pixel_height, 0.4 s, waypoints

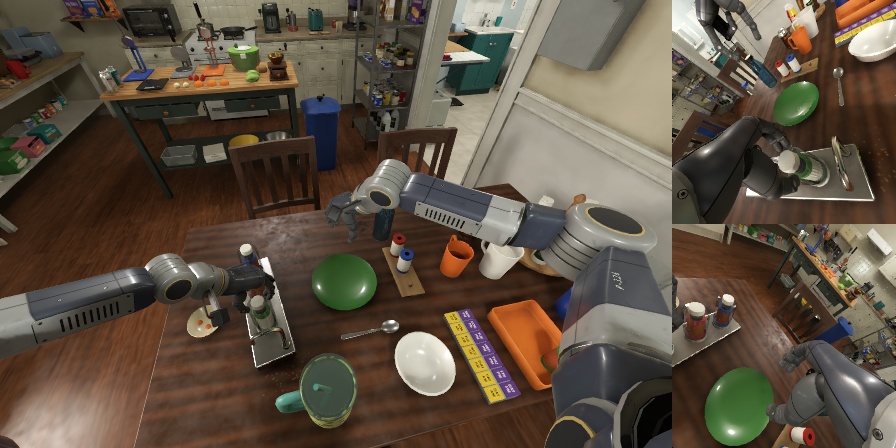R 16 489 459, 0 100 0, -58 0 81, 57, tips 15 11 124, 24 83 126, 6 83 125, -10 40 66, -22 39 60. L -196 596 318, -1 100 0, -72 -1 -70, 44, tips 15 -17 124, 23 -77 126, 7 -76 126, -10 -40 66, -21 -39 59. Base. Camera 777, 0 71 70, 100 0 0

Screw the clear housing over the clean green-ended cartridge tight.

R341229289t500500500i500501500m500500500r500500500l500500500 L256300182500440500500t500500500i500500500m500500500r500500500l500500500 B500500500
